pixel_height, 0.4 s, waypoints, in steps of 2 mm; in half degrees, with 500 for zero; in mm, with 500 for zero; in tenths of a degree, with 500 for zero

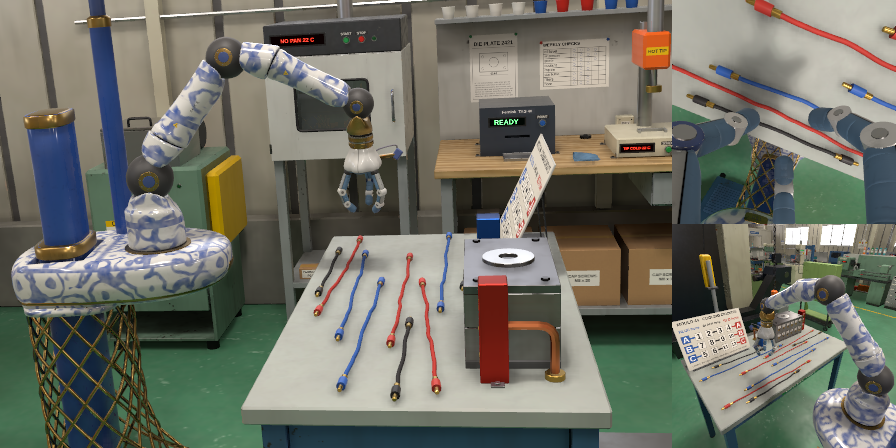R 40 512 2103, 2 99 11, -28 11 -95, 48, tips 0 -32 147, 28 16 147, -28 16 146. Base. Camera 1525, -2 26 97, 100 6 0

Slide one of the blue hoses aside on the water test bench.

R369226491504491499500t500500500i500500500m500500500 B500500500
